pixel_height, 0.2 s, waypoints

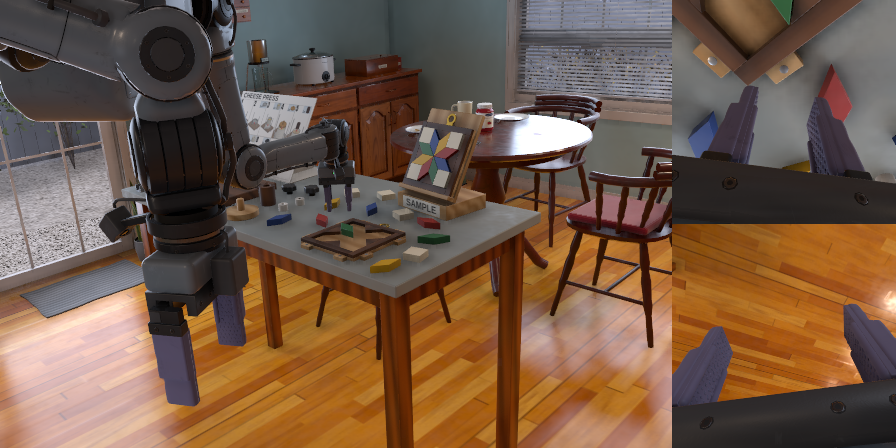R -144 327 549, 0 100 0, 28 0 96, 94. L -27 552 1691, 1 99 14, -100 0 9, 43. Base. Camera 607, -2 34 94, 100 7 0

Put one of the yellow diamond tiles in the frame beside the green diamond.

R208359280500500500500 L335199056495505501500
